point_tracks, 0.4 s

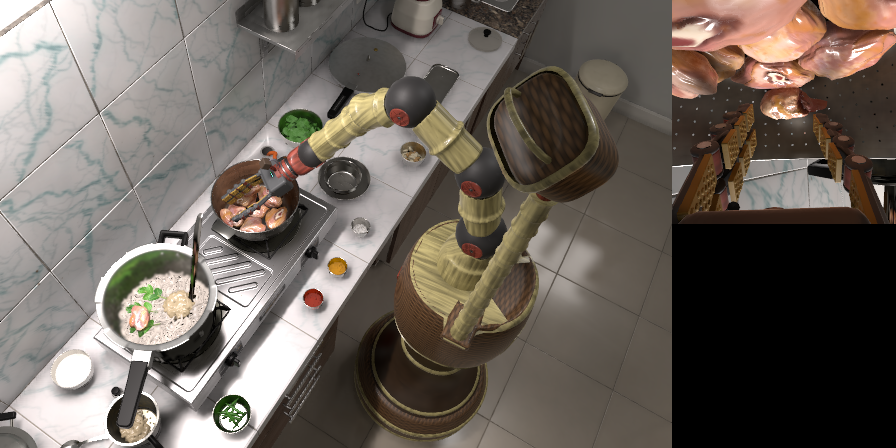R -289 -49 1651, -82 53 22, 40 79 -46, 58. Base. Camera 1618, 4 -52 -85
0: (267.3, 183.0, 1.624)
1: (229.9, 195.5, 1.669)
2: (238.5, 216.7, 1.633)
base: (0.000, 0.000, 0.000)

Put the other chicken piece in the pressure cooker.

0: (262.3, 188.3, 1.634)
1: (225.3, 200.6, 1.679)
2: (233.6, 221.8, 1.643)
